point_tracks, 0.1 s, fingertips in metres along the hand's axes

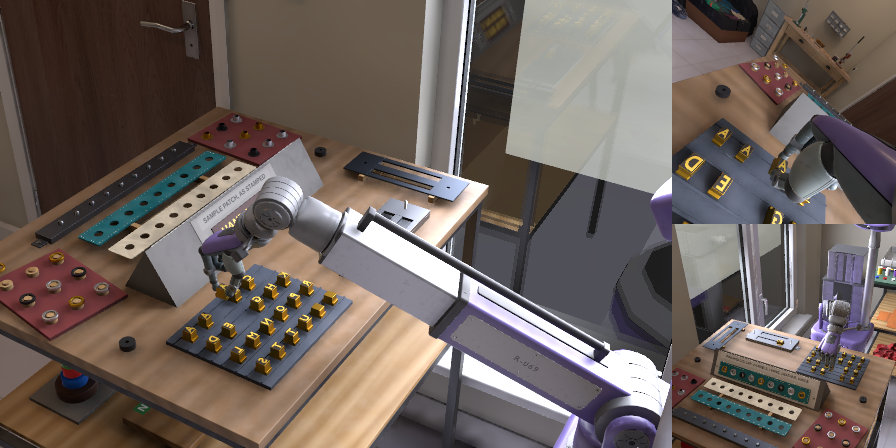R -196 110 1571, -1 84 55, -86 -29 43, 0, tips 15 35 122, 16 63 122, 7 32 76, -8 29 70, -16 30 60. Base. Camera 1021, 1 -83 -55
0: (217.7, 228.7, 1.506)
1: (226.6, 288.1, 1.567)
2: (217.4, 284.4, 1.576)
3 thumb: (0.015, 0.035, 0.122)
4 index: (0.016, 0.063, 0.122)
5 middle: (0.007, 0.032, 0.076)
6 ring: (-0.008, 0.029, 0.070)
7 little: (-0.016, 0.030, 0.060)
base: (0.000, 0.000, 0.000)

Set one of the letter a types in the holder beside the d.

0: (232.0, 213.5, 1.513)
1: (240.5, 273.2, 1.575)
2: (231.2, 269.6, 1.584)
3 thumb: (0.017, 0.048, 0.117)
4 index: (0.018, 0.051, 0.119)
5 middle: (0.007, 0.031, 0.072)
6 ring: (-0.008, 0.028, 0.066)
7 little: (-0.016, 0.030, 0.058)
